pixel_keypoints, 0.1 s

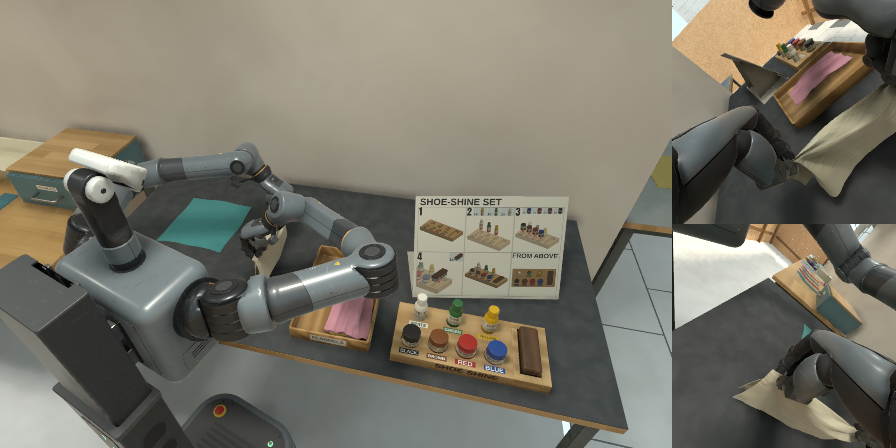R -230 88 1221, 1 74 67, -95 -20 23, 0, tips 17 45 120, 25 59 125, 6 55 123, -14 43 57. L -169 -30 1353, 5 76 65, -95 -17 27, 0, tips 18 -29 123, 23 -43 122, 6 -39 120, -14 -42 56. Base. Camera 994, -3 -75 -66

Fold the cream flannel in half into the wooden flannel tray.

R416507483425553484418551484t504522489i499484493m500489495r500500500 L442446486444491487450492487t503472489i499512494m500506495r500501501 B500500500
